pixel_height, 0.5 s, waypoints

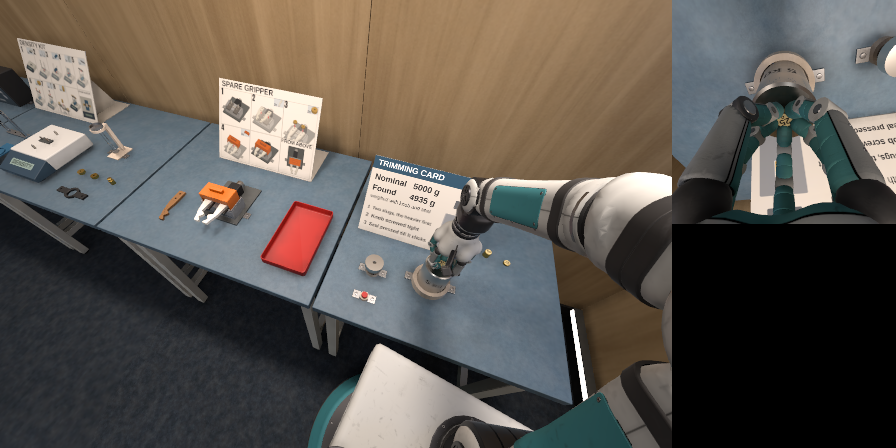R 280 623 337, 0 100 0, -8 0 100, 14, tips 0 -14 146, 14 -5 147, 9 12 147, -9 13 146, -14 -5 147. Base. Camera 750, 0 80 60, 100 0 0

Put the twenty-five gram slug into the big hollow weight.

R442262126500500499503t500498500i501500500m501501500r500501500l499500500 B500500500
